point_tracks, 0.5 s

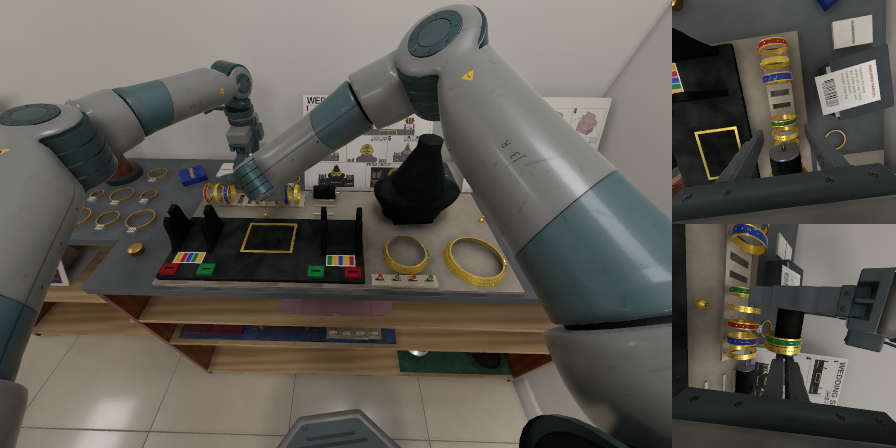R -142 -164 711, 2 -31 95, 2 -95 -31, 4. L -237 -143 744, -1 69 72, 2 -72 69, 75. Base. Head -6 46. Camera 549, 0 -69 -72
0: (275.0, 170.0, 0.597)
1: (285.6, 170.0, 0.715)
2: (285.2, 161.3, 0.707)
10: (245.7, 137.6, 0.657)
11: (259.3, 166.3, 0.776)
12: (251.7, 185.0, 0.711)
base: (0.000, 0.000, 0.000)
head: (-0.108, 0.799)

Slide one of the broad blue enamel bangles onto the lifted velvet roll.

0: (274.9, 170.0, 0.596)
1: (285.5, 169.2, 0.714)
2: (285.1, 162.0, 0.707)
10: (216.8, 157.4, 0.703)
11: (234.2, 181.7, 0.822)
12: (224.4, 200.6, 0.756)
